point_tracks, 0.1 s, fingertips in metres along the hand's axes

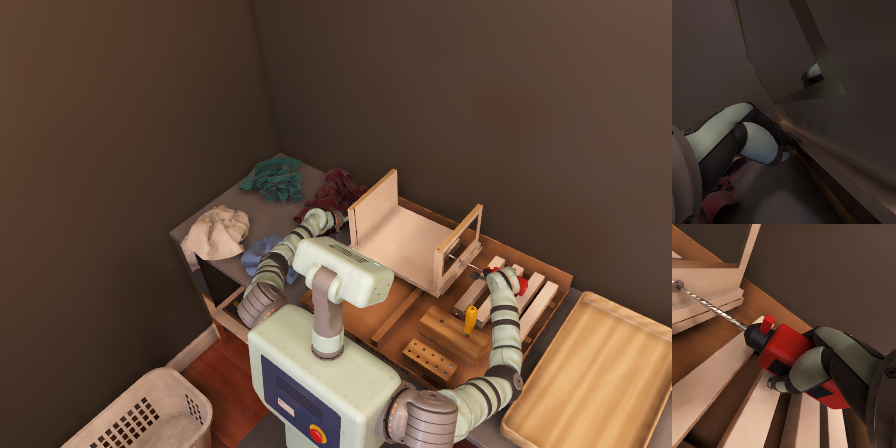R 507 186 1626, 1 53 85, 65 -64 40, 12, tips 10 22 105, 18 52 101, 4 41 97. L 119 -1 1886, 71 48 52, -56 83 0, 0, tips 11 -33 103, 18 -39 104, 4 -41 105. Base. Camera 1373, -9 -72 -69
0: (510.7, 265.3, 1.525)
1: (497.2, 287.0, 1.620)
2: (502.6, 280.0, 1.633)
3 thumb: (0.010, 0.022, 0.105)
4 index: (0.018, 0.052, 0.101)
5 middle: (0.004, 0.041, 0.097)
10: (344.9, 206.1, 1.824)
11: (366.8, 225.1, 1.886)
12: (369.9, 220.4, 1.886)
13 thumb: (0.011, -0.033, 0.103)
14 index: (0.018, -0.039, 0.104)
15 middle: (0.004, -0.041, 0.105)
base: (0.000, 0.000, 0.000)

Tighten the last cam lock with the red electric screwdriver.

0: (508.0, 264.1, 1.528)
1: (495.9, 284.9, 1.625)
2: (499.3, 280.4, 1.633)
3 thumb: (0.014, 0.050, 0.098)
4 index: (0.016, 0.030, 0.092)
5 middle: (0.005, 0.031, 0.090)
10: (345.6, 206.5, 1.823)
11: (367.5, 225.5, 1.885)
12: (370.6, 220.9, 1.885)
13 thumb: (0.012, -0.036, 0.102)
14 index: (0.018, -0.041, 0.105)
15 middle: (0.003, -0.041, 0.105)
